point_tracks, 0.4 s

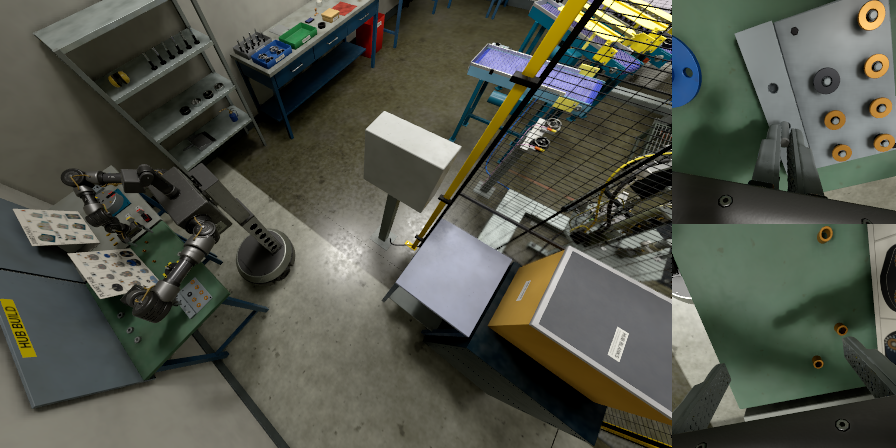R -1268 93 1486, 8 42 90, -64 71 -27, 110. L -928 467 1323, 8 43 90, 94 -34 8, 8. Base. Camera 2245, -9 -43 -90
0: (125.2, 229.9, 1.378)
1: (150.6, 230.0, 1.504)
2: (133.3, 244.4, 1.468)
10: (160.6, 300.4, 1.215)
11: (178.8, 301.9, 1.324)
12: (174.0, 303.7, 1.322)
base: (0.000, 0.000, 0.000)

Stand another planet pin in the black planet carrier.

0: (125.2, 229.8, 1.379)
1: (150.6, 229.9, 1.505)
2: (133.2, 244.4, 1.469)
10: (150.7, 285.5, 1.230)
11: (169.0, 288.5, 1.338)
12: (165.5, 289.8, 1.337)
